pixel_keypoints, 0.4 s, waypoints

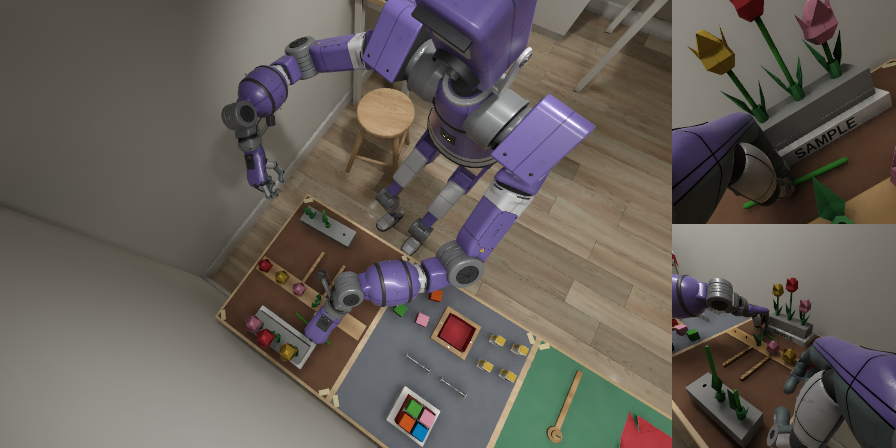R -159 -108 919, 52 38 77, -23 93 -30, 9, tips 18 30 107, 18 64 108, 7 43 74, -10 40 66. L -65 311 934, -14 40 91, 56 -72 41, 0, tips 14 -42 124, 18 -52 126, 7 -44 65, -10 -43 57. Base. Camera 998, -4 -32 -95

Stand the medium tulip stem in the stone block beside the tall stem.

R415412500446439499444448502t500500500i500500500m500500500r500500500 L492662491489662492485671492t502493498i501509497m500500500r500501500 B500500500
